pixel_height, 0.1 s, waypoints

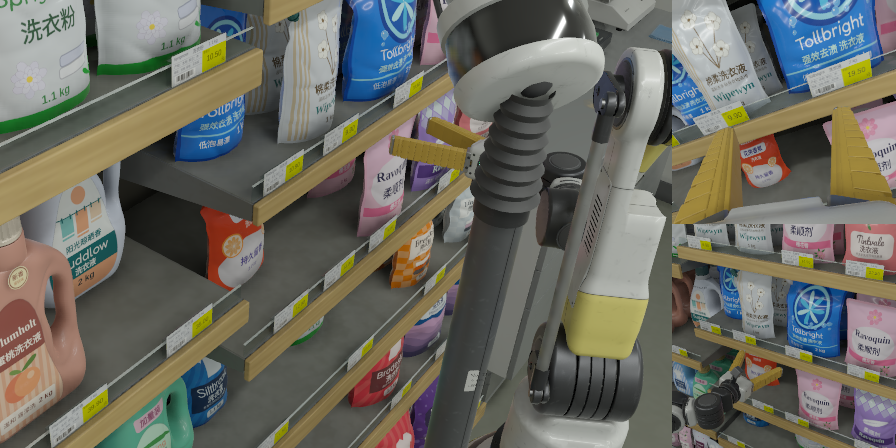R 192 759 1356, -85 6 53, 53 17 83, 111. Camera 1054, 5 57 82, 100 -9 0

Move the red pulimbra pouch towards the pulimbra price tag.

R375181204504467486501
